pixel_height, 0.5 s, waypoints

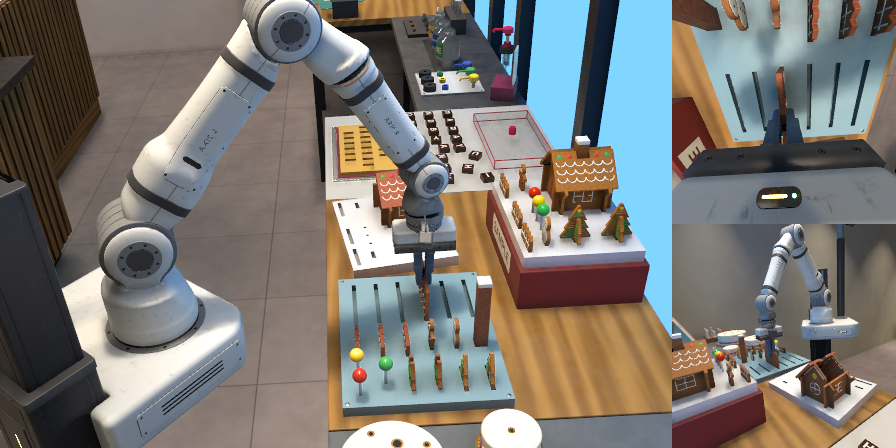R 118 818 1081, 0 100 0, -100 0 -2, 6. Base. Camera 874, -3 54 84, 100 6 0

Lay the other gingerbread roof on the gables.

R422264085500500500494
